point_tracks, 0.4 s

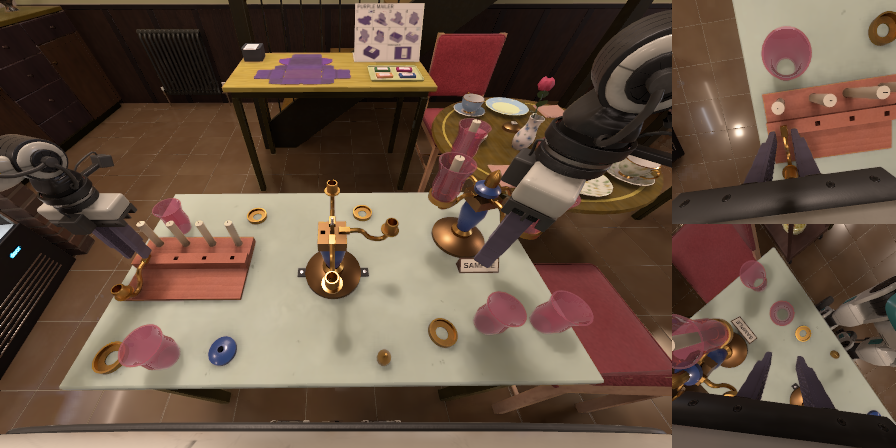R 253 38 393, 0 64 77, -71 54 -45, 45. L -467 65 569, 0 64 77, 100 0 1, 27. Base. Head 0 50. Camera 552, 0 -64 -77
0: (539.2, 191.7, 0.301)
1: (499.5, 235.5, 0.408)
2: (483.0, 258.9, 0.378)
10: (97.2, 216.7, 0.477)
11: (145.6, 250.6, 0.569)
12: (125.4, 250.7, 0.568)
base: (0.000, 0.000, 0.000)
head: (0.000, 0.872)

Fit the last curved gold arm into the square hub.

0: (539.2, 191.5, 0.301)
1: (499.7, 235.5, 0.407)
2: (483.1, 258.9, 0.378)
10: (106.4, 224.9, 0.496)
11: (151.8, 256.4, 0.588)
12: (132.3, 256.5, 0.588)
